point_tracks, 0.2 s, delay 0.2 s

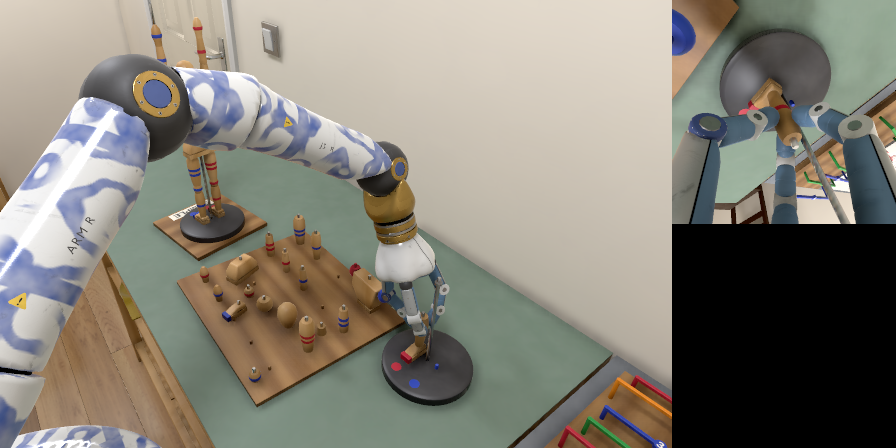R 130 151 739, 27 90 34, 73 4 -69, 14, tips 0 -13 144, 13 9 145, -13 10 145. Base. Camera 624, -1 -83 -56
0: (401.6, 252.2, 0.698)
1: (409.9, 318.6, 0.751)
2: (428.6, 322.5, 0.727)
3: (0.000, -0.013, 0.144)
4: (0.013, 0.009, 0.145)
5: (-0.013, 0.010, 0.145)
base: (0.000, 0.000, 0.000)

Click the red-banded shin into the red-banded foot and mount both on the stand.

0: (400.3, 261.1, 0.707)
1: (412.3, 327.0, 0.755)
2: (423.1, 329.4, 0.741)
3: (0.000, 0.007, 0.132)
4: (-0.013, -0.008, 0.126)
5: (0.014, -0.008, 0.125)
